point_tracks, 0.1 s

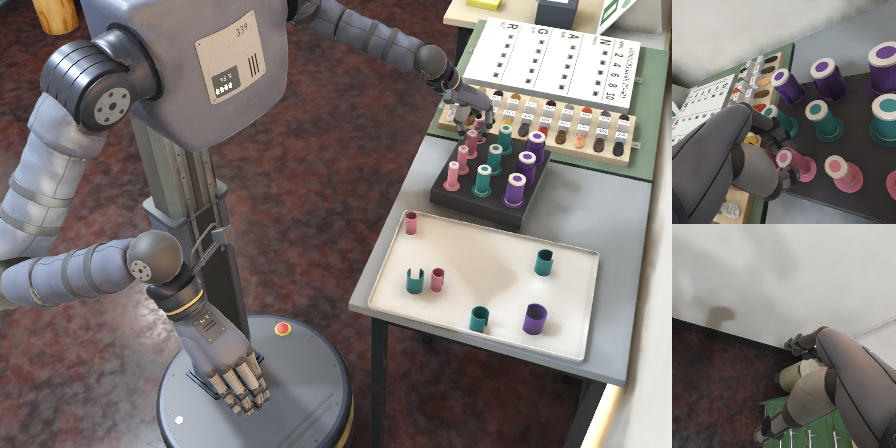R -149 220 1116, 3 69 72, 74 47 -48, 96, tips 15 -12 123, 21 106 124, 4 106 125, -13 107 122, -28 104 102. L 316 -206 1755, 5 74 67, -99 14 -7, 19, tips 15 -27 124, 23 -61 125, 6 -62 124, -10 -43 56, -22 -42 51. Base. Camera 1234, -3 -69 -72
0: (222.4, 324.4, 1.030)
1: (207.2, 351.7, 1.144)
2: (261.0, 396.1, 1.089)
3: (0.015, -0.012, 0.123)
4: (0.021, 0.106, 0.124)
5: (0.004, 0.106, 0.125)
6: (-0.013, 0.107, 0.122)
7: (-0.028, 0.104, 0.102)
10: (475.7, 89.0, 1.675)
11: (463.9, 134.8, 1.754)
12: (480.3, 132.6, 1.757)
13: (0.015, -0.027, 0.124)
14: (0.023, -0.061, 0.125)
15: (0.006, -0.062, 0.124)
16: (-0.010, -0.043, 0.056)
17: (-0.022, -0.042, 0.051)
base: (0.000, 0.000, 0.000)

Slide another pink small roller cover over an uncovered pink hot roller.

0: (223.0, 324.4, 1.030)
1: (207.6, 351.8, 1.144)
2: (261.5, 396.2, 1.088)
10: (474.6, 96.3, 1.690)
11: (465.8, 140.9, 1.769)
12: (476.0, 139.6, 1.771)
13: (0.019, -0.056, 0.113)
14: (0.021, -0.045, 0.119)
15: (0.005, -0.050, 0.119)
16: (-0.010, -0.043, 0.055)
17: (-0.021, -0.041, 0.052)
